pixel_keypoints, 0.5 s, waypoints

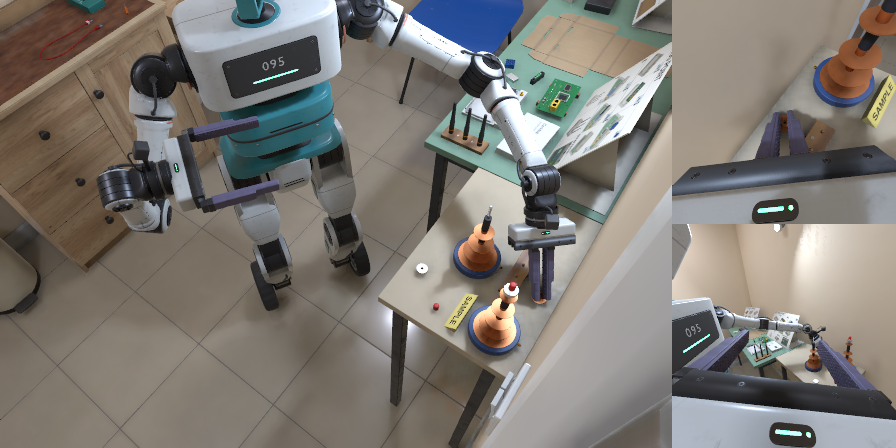R -136 -129 933, 94 -27 18, 32 88 -35, 128. L 459 156 1136, 12 95 28, -99 12 1, 13. Base. Camera 1074, -8 -57 -82

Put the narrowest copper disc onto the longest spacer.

R361418500415345500437445500 L707502467702582468712580469 B500500500
